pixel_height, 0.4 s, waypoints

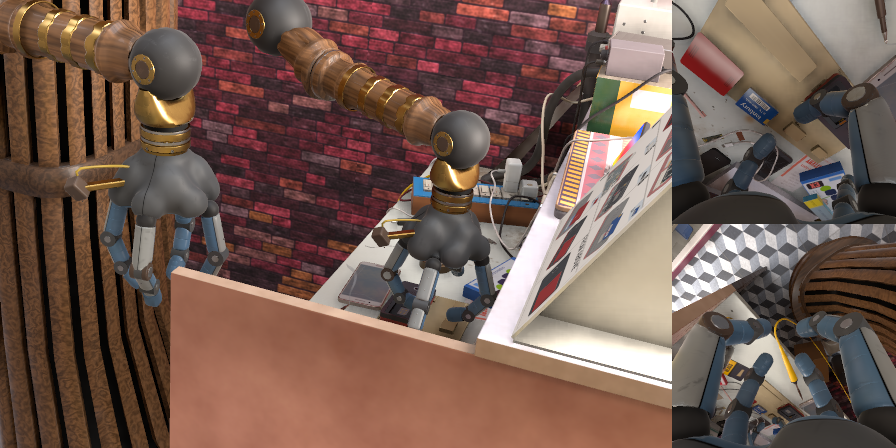R -174 564 1027, 0 100 0, 21 0 98, 50, tips 0 -35 179, 35 0 178, 0 34 179, -34 0 179. L 206 688 1204, -1 100 0, -93 -1 36, 37, tips 0 29 163, 145 0 159, 0 -28 163, -142 0 161. Base. Camera 739, 3 41 91, 100 -8 0

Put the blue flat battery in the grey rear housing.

R163279174500500500499i499501500m500500499r500500500 L441333039501501500501t500500500i502500499m500500500r497500497 B500500500
